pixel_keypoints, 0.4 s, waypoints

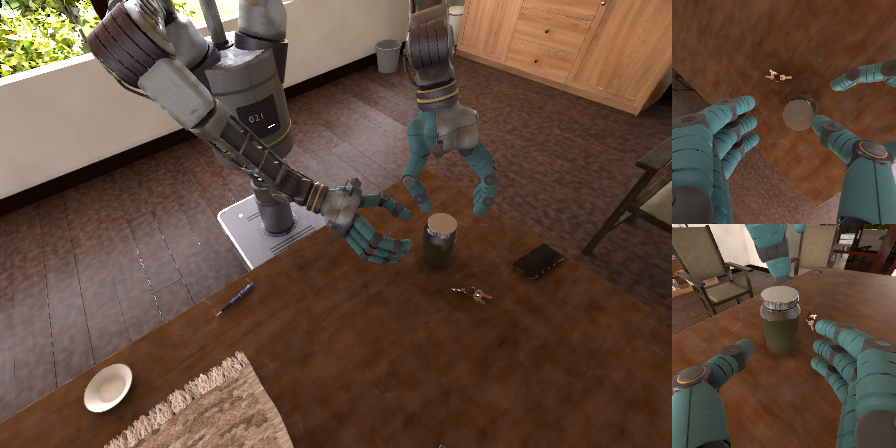R 183 21 918, 93 37 4, -26 73 -63, 104, tips 0 -68 232, 37 65 235, 0 64 235, -37 64 234. L 284 -59 794, 29 83 48, -90 6 43, 96, tips 0 63 232, 37 -61 235, 0 -61 235, -37 -60 235. Camera 812, -8 -67 -74

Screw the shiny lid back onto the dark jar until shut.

R517475482557481492552526497t500501500i500501500m500500500r500501500 L605386501591464486643449474t500500500i500500500m500500500r500500500
